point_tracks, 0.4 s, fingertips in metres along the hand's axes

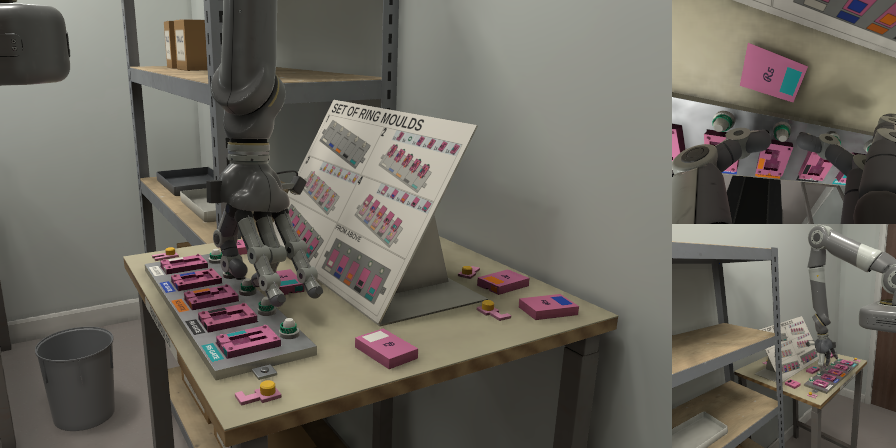R -129 84 927, -2 98 17, 63 15 -76, 30, tips 0 -28 157, 30 121 160, 0 26 160, -30 120 161. Base. Camera 376, 0 -96 -28
0: (247.9, 199.2, 0.906)
1: (239.3, 275.5, 0.946)
2: (257.1, 282.8, 0.907)
3 thumb: (0.000, -0.028, 0.157)
4 index: (0.030, 0.121, 0.160)
5 middle: (0.000, 0.026, 0.160)
6 ring: (-0.030, 0.120, 0.161)
base: (0.000, 0.000, 0.000)

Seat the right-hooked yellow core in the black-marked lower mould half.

0: (246.3, 174.6, 0.896)
1: (237.7, 252.9, 0.936)
2: (255.8, 259.3, 0.897)
4 index: (0.030, 0.125, 0.157)
6 ring: (-0.030, 0.126, 0.157)
